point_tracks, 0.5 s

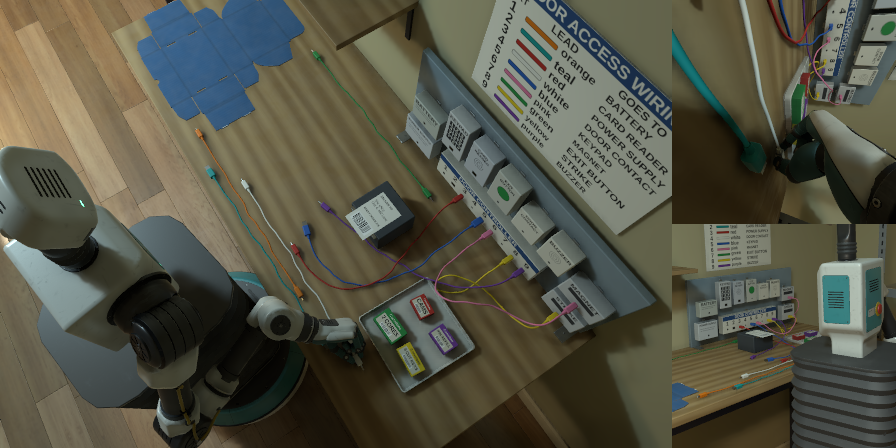R 44 308 1170, 44 83 35, 84 -52 15, 0, tips 15 36 124, 16 59 126, 7 44 69, -9 40 61, -21 40 55. Base. Camera 1216, -5 -36 -93
0: (330.9, 316.0, 1.129)
1: (350.3, 357.6, 1.169)
2: (357.5, 352.8, 1.172)
3: (0.015, 0.036, 0.124)
4: (0.016, 0.059, 0.126)
5: (0.007, 0.044, 0.069)
6: (-0.009, 0.040, 0.061)
7: (-0.021, 0.040, 0.055)
base: (0.000, 0.000, 0.000)

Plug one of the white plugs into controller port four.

0: (334.2, 311.7, 1.110)
1: (353.7, 355.4, 1.146)
2: (361.2, 350.8, 1.148)
3: (0.018, 0.059, 0.114)
4: (0.021, 0.034, 0.114)
5: (0.007, 0.044, 0.063)
6: (-0.010, 0.041, 0.057)
7: (-0.021, 0.041, 0.051)
